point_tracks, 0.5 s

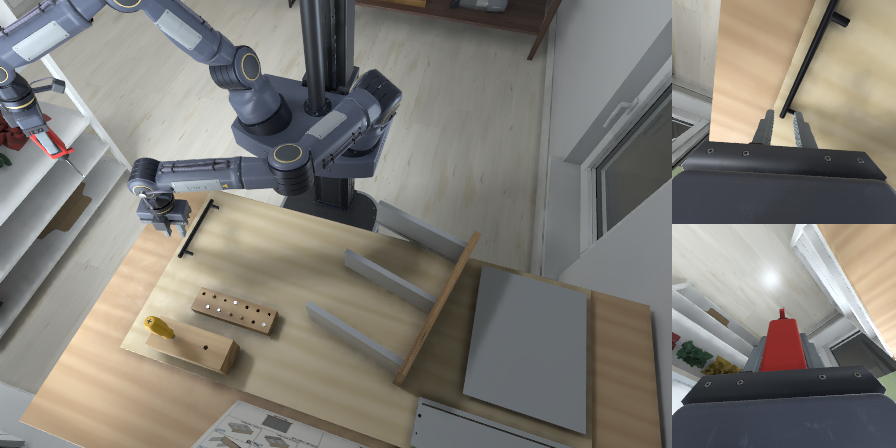R -725 -207 989, -9 55 83, 56 72 -42, 42. L -425 21 1039, -7 54 84, 100 5 5, 28. Base. Camera 988, -2 -51 -86
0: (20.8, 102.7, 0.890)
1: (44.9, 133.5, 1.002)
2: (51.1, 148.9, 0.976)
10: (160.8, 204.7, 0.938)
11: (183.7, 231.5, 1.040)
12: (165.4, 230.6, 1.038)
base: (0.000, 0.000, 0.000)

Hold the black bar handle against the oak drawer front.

0: (20.5, 102.3, 0.889)
1: (45.1, 134.4, 0.999)
2: (50.3, 147.4, 0.978)
10: (165.0, 212.2, 0.961)
11: (188.8, 237.7, 1.061)
12: (173.0, 233.0, 1.068)
